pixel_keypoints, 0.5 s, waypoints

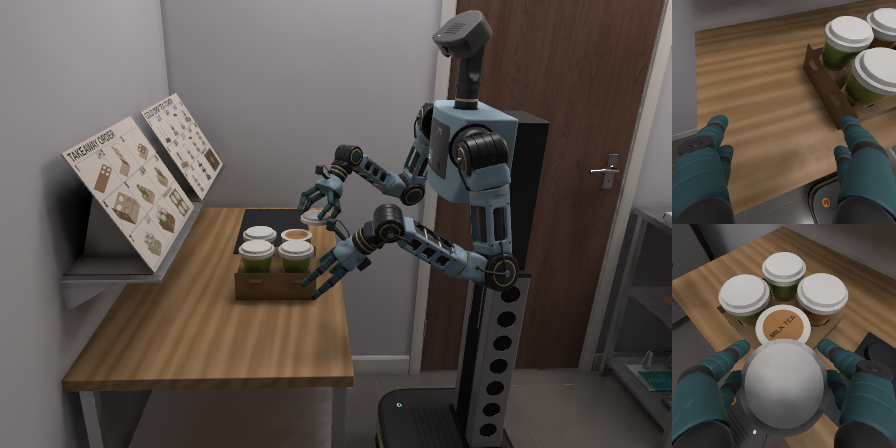R -68 -28 1555, -49 84 -23, -75 -26 61, 69, tips 18 -43 131, 19 43 131, -19 53 130, -19 -53 130. L -37 124 1229, -69 57 44, 29 -34 89, 112, tips 19 66 131, 19 -66 131, -19 -66 131, -19 66 131. Base. Camera 717, 2 -93 -37

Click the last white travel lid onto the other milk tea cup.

R496437500488492498465480502t500500500i500500500m500450492r500550492 L519535500t500500500i500500500m500500499r500500499 B500500500
